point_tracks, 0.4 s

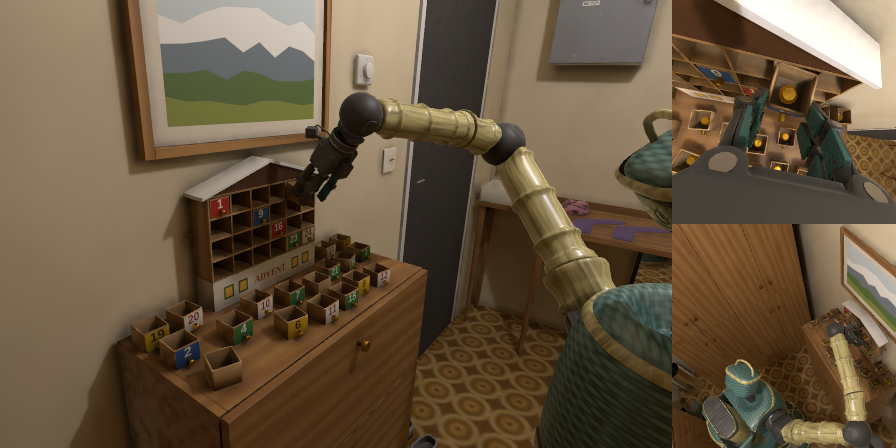R -59 -76 957, -47 61 63, 67 -22 71, 49. Camera 468, 3 -95 -32
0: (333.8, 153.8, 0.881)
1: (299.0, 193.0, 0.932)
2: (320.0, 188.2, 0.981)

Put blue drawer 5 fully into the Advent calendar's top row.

0: (330.1, 148.4, 0.892)
1: (299.2, 190.2, 0.940)
2: (315.2, 186.2, 0.983)
